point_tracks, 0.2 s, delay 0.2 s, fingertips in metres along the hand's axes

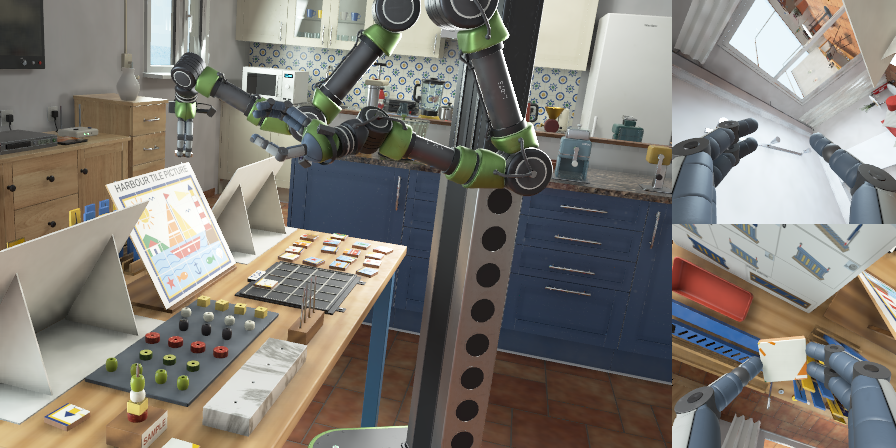R -434 -212 1809, -11 96 26, 27 28 -92, 45, tips 0 -31 145, 12 31 147, -12 31 147. L -140 -184 1182, -92 -23 -30, -2 82 -57, 54, tips 0 36 146, 12 -35 146, -12 -35 146. Base. Camera 588, 9 -96 -26
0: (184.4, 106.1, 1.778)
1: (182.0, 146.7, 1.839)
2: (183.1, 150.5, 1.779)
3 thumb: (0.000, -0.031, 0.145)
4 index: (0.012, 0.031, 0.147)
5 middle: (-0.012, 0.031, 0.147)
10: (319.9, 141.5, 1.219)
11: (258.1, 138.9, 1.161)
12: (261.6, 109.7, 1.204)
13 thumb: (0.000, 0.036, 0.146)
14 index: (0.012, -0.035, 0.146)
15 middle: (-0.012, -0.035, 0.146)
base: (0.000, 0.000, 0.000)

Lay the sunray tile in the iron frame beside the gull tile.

0: (217.1, 101.1, 1.664)
1: (193.8, 136.9, 1.711)
2: (187.7, 137.5, 1.663)
3 thumb: (0.000, -0.029, 0.144)
4 index: (0.012, 0.027, 0.146)
5 middle: (-0.012, 0.029, 0.146)
10: (320.5, 141.6, 1.218)
11: (258.6, 139.1, 1.160)
12: (262.2, 109.6, 1.203)
13 thumb: (0.000, 0.037, 0.146)
14 index: (0.012, -0.036, 0.146)
15 middle: (-0.012, -0.036, 0.146)
